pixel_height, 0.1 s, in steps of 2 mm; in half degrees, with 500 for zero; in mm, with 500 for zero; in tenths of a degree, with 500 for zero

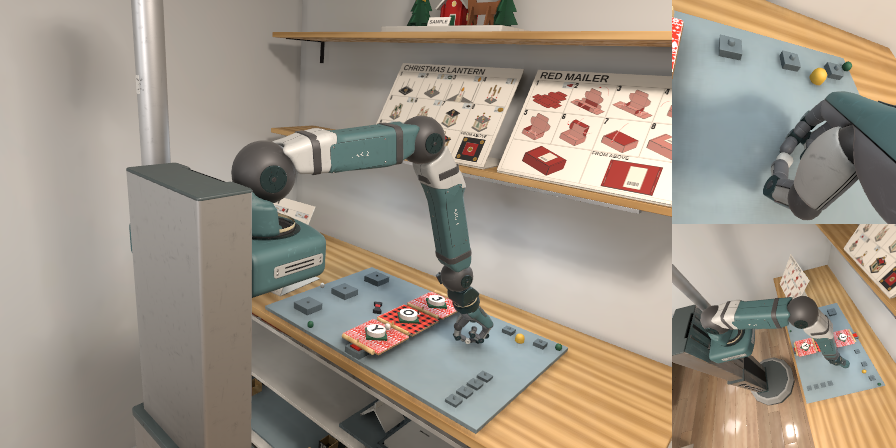R 382 684 1165, -20 97 15, 97 18 15, 3, tips 18 34 106, 18 58 108, 6 45 63. Base. Camera 1582, 2 30 95, 100 -5 0

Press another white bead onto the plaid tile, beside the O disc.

R466342449488476498497t500501499i500497499m500499503 B500500500
